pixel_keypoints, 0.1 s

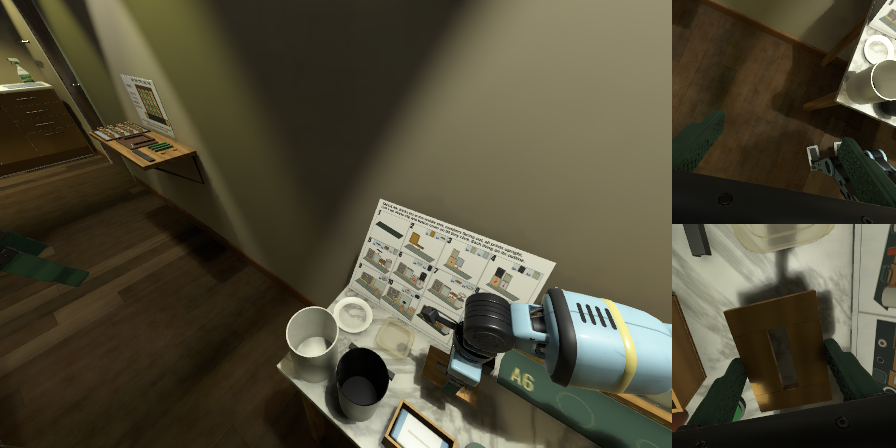R 254 323 524, 2 78 62, 53 -54 66, 74. L -388 50 324, 19 48 85, 89 27 -36, 110. Base. Camera 633, 0 -79 -62

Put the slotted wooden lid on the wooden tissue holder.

R631703386607773409618712401 L102486499 B500500500
